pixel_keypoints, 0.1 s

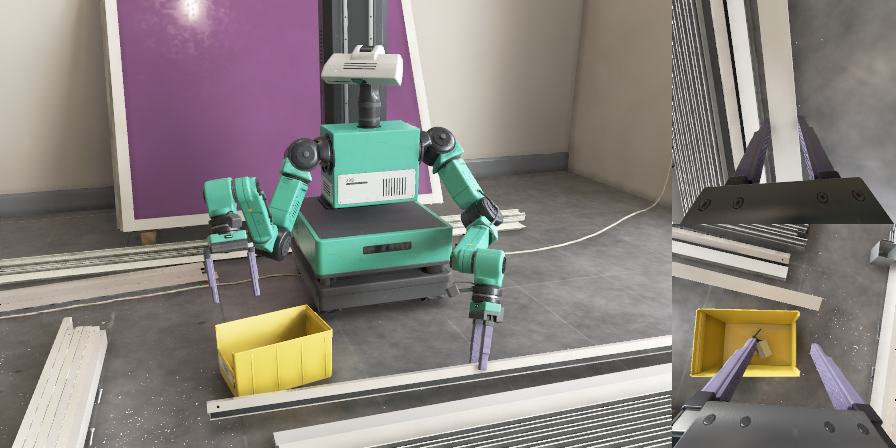R -222 156 1357, 18 98 -11, -93 13 -35, 80. L 320 315 1379, -15 98 -14, -21 11 97, 38. Camera 791, -2 -95 -31

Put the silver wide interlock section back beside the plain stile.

R391524500 L660625500654704487658706513
